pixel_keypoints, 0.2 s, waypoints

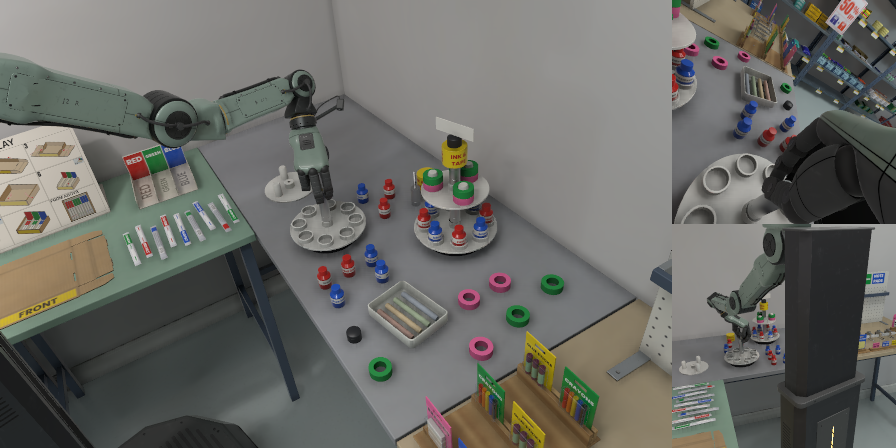R -31 -77 1328, 14 77 62, 8 61 -79, 0, tips 34 52 145, 30 66 148, 8 72 149, -13 52 68. Base. Camera 893, -14 -77 -62

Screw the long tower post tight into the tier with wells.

R478389501485445507486458495t490481504i500512501m500509500r500497508 B500500500
